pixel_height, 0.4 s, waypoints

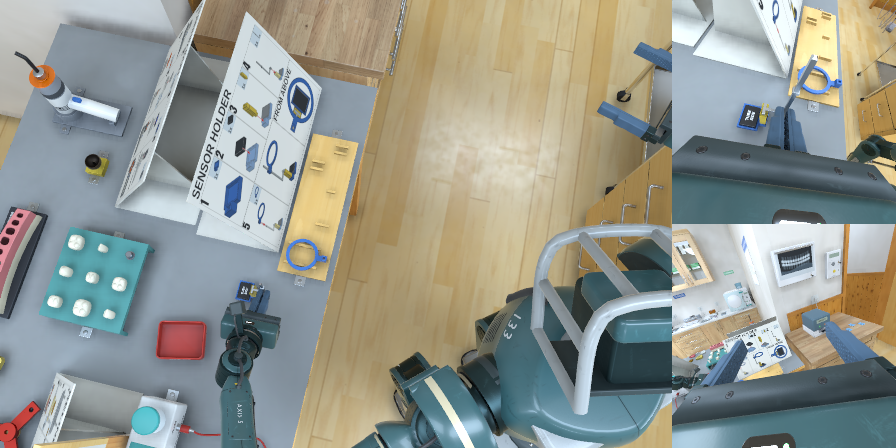R 432 862 482, -82 7 56, 56 0 83, 110. L -163 1325 233, 16 62 76, 98 0 -21, 3. Base. Camera 1385, -1 96 28, 100 1 0

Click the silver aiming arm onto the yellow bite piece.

R625079523 L262295070499500499497 B500500500
